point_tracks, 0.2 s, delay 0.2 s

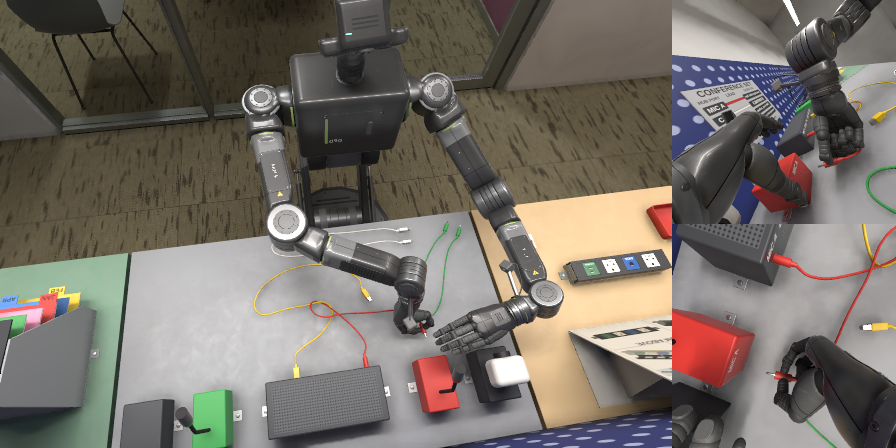R 235 277 978, 71 54 44, -68 40 61, 1, tips 17 35 106, 21 56 108, 7 45 62, -10 43 56, -22 42 51. L 279 262 889, -60 56 58, 72 6 69, 96, tips 15 12 123, 21 -106 124, 4 -106 125, -13 -107 122, -28 -104 102. Base. Camera 1851, 2 -44 -90
0: (394.5, 307.6, 0.925)
1: (426.8, 326.8, 0.972)
2: (420.3, 328.5, 0.984)
3: (0.017, 0.035, 0.106)
4: (0.021, 0.056, 0.108)
5: (0.007, 0.045, 0.062)
6: (-0.010, 0.043, 0.056)
7: (-0.022, 0.042, 0.051)
10: (493.0, 311.0, 0.820)
11: (462.4, 328.4, 0.929)
12: (438.2, 335.6, 0.848)
13: (0.015, 0.012, 0.123)
14: (0.021, -0.106, 0.124)
15: (0.004, -0.106, 0.125)
16: (-0.013, -0.107, 0.122)
17: (-0.028, -0.104, 0.102)
base: (0.000, 0.000, 0.000)

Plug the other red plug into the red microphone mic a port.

0: (393.8, 309.4, 0.926)
1: (426.2, 328.4, 0.972)
2: (419.9, 330.1, 0.985)
3: (0.018, 0.041, 0.103)
4: (0.020, 0.049, 0.105)
7: (-0.021, 0.042, 0.051)
10: (493.5, 311.8, 0.819)
11: (462.5, 328.7, 0.929)
12: (438.5, 335.9, 0.849)
